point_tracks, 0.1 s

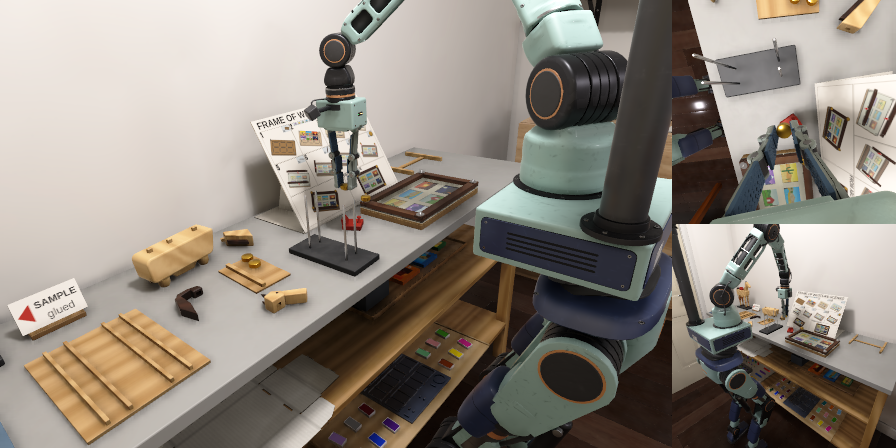R 22 -104 1040, 6 91 41, -83 -18 53, 23. Base. Camera 477, -6 -91 -41
0: (341.4, 126.4, 0.991)
1: (352.4, 179.2, 1.029)
2: (336.6, 176.8, 1.052)
base: (0.000, 0.000, 0.000)

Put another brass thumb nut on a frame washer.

0: (369.8, 132.9, 1.001)
1: (375.7, 183.8, 1.048)
2: (367.1, 183.7, 1.053)
